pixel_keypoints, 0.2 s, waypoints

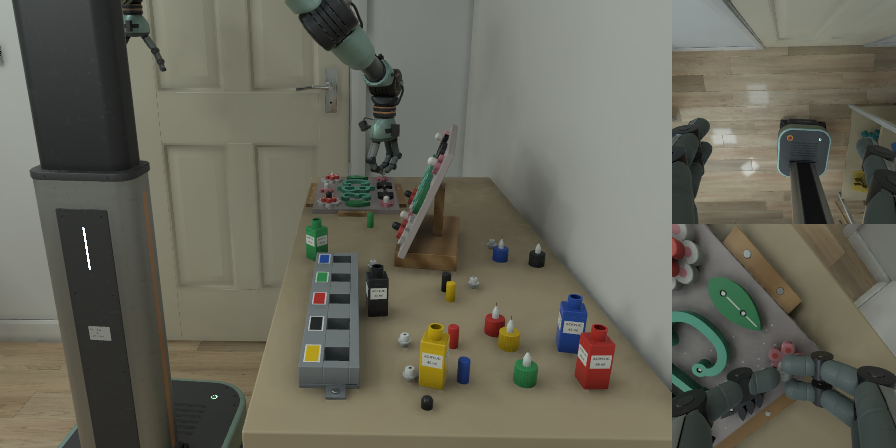R 124 -136 1546, -1 95 32, 67 -24 71, 1, tips 0 -12 130, 12 6 130, -12 7 131. L -599 -478 1766, 0 94 33, 99 3 -10, 126, tips 0 75 145, 12 -74 147, -12 -74 147. Base. Camera 420, 0 -94 -33

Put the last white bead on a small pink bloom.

R547357501544424503547423499t500502499i500498498m500497498 L299202500 B500500500
